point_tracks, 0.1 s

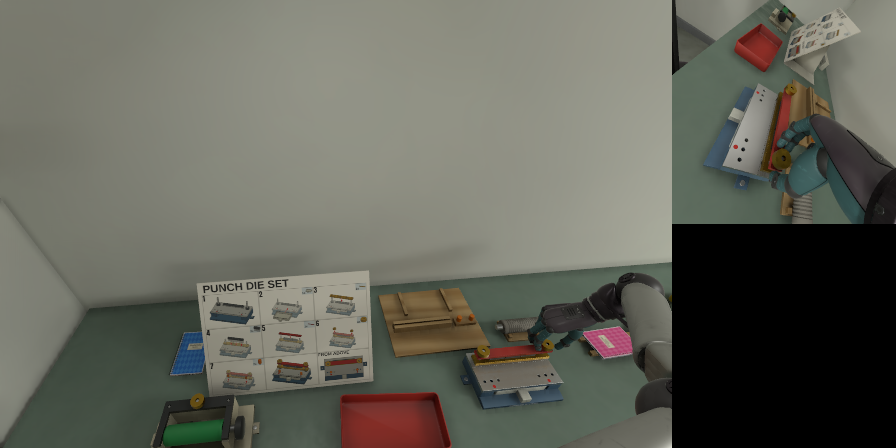R 543 309 818, 0 79 61, -99 -7 9, 36, tips 15 21 124, 23 72 125, 6 72 126, -10 41 66, -22 40 58. Base. Camera 846, 0 -79 -61
0: (568.1, 315.0, 0.744)
1: (558.8, 344.8, 0.815)
2: (535.8, 342.6, 0.821)
3: (0.015, 0.021, 0.124)
4: (0.023, 0.072, 0.125)
5: (0.006, 0.072, 0.126)
6: (-0.010, 0.041, 0.066)
7: (-0.022, 0.040, 0.058)
base: (0.000, 0.000, 0.000)

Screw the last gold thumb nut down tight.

0: (566.7, 313.8, 0.746)
1: (554.0, 341.3, 0.822)
2: (538.2, 344.6, 0.815)
3: (0.015, 0.026, 0.124)
4: (0.023, 0.067, 0.125)
5: (0.006, 0.066, 0.126)
7: (-0.021, 0.039, 0.059)
